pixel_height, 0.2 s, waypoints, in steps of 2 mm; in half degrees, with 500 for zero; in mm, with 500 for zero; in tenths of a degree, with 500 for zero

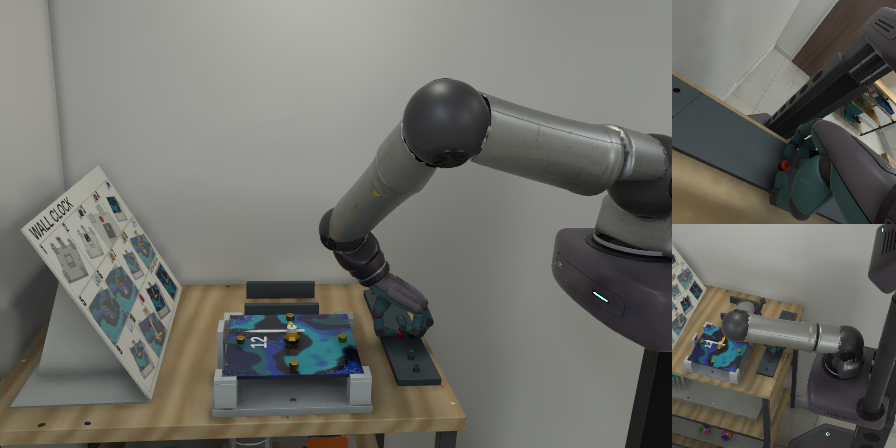R 134 503 988, 0 100 0, 100 0 2, 11, tips 17 29 106, 18 65 108, 6 44 74, -10 40 66, -21 39 60. Base. Camera 1352, 1 28 96, 100 -4 0

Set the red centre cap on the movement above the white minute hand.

R400339425500500500493t500505500i500495500m500500500r500500500l500500500 B500500500
